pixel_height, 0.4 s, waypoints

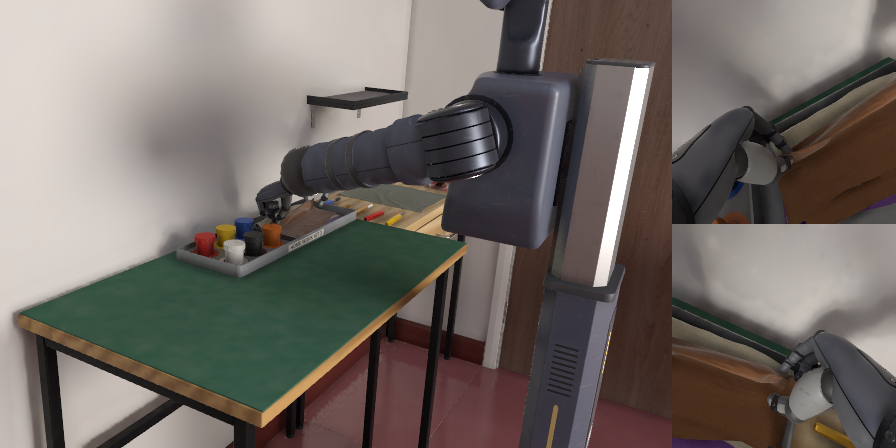R -38 501 1751, -24 94 -23, -87 -10 49, 18, tips 15 24 124, 15 70 125, 6 44 72, -10 40 65, -22 39 57. L -125 506 1564, 2 97 22, 86 10 -49, 0, tips 15 -45 122, 18 -56 124, 7 -45 63, -10 -43 56, -22 -42 51. Base. Camera 541, 2 31 95, 100 -5 0

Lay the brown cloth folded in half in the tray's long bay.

R313199040500500500499t500501500i500499500m500500501r500500500l501500502 L276220034t504478489i502521490m500500501r500500500l501501500 B500500500
